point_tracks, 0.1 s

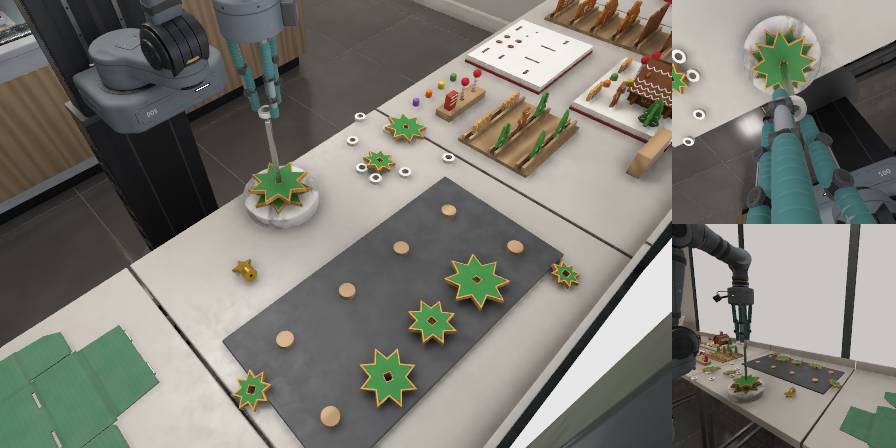R -119 -213 806, 6 63 77, -51 68 -52, 31. Base. Camera 725, -3 -64 -77
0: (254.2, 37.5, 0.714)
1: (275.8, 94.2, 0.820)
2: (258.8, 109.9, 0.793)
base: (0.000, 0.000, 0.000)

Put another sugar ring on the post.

0: (254.2, 41.4, 0.720)
1: (275.4, 97.3, 0.825)
2: (259.9, 112.0, 0.801)
